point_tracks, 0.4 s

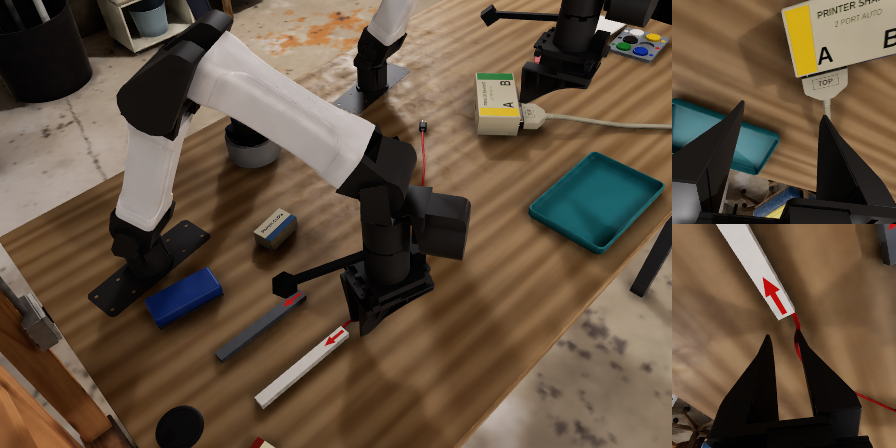R 32 134 753, 8 70 71, -42 -62 66, 25. L 333 -234 938, 6 68 73, 55 -63 55, 73. Camera 661, -6 -69 -72
0: (353.5, 264.0, 0.668)
1: (366.2, 333.6, 0.739)
2: (351.3, 309.2, 0.768)
10: (546.6, 17.1, 0.851)
11: (541.0, 71.4, 0.964)
12: (521.3, 98.6, 0.913)

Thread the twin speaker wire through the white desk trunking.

0: (354.2, 265.5, 0.669)
1: (369.4, 332.7, 0.741)
2: (347.8, 312.1, 0.767)
